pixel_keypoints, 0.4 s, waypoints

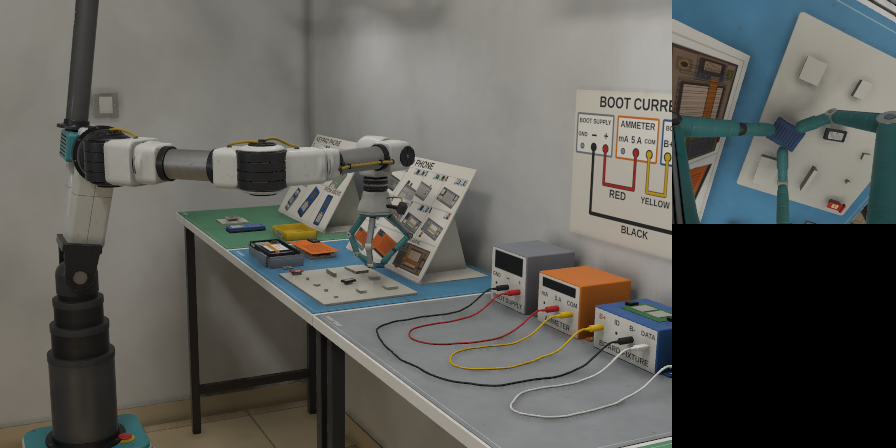R 94 120 2014, 1 98 19, -96 6 -27, 31, tips 0 -19 166, 21 11 167, -21 10 167. Base. Camera 518, 0 -98 -19

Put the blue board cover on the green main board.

R535492502542564501528567503t500500500i494498498m506498497 B500500500
